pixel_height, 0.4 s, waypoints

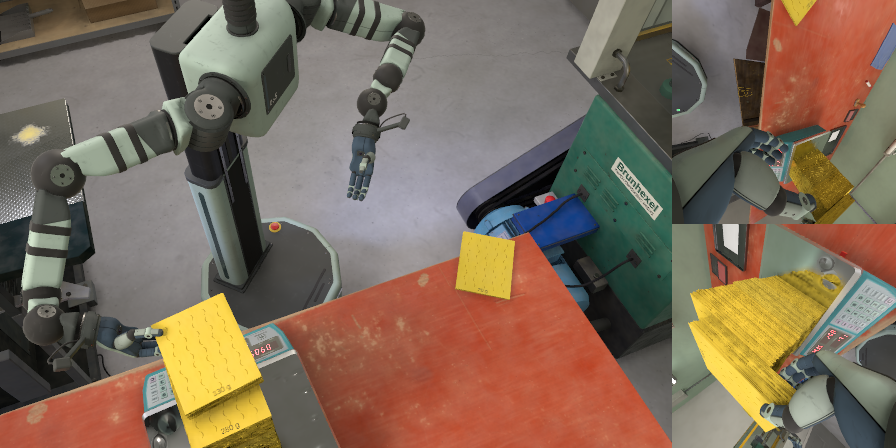R -314 998 433, 96 -28 6, 28 96 -4, 27, tips 14 19 104, 18 58 106, 4 58 105, -11 56 102. L 51 1037 813, -21 -21 -96, 5 -98 20, 59, tips 13 -3 104, 18 -75 106, 3 -75 105, -11 -75 102. Camera 1352, 0 83 56, 100 0 0

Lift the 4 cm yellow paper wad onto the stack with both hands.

R162337355500499500492t499500500i500499500m500499500r500499500 L363181312500498500501t500500500i500500500m500499500r500500499
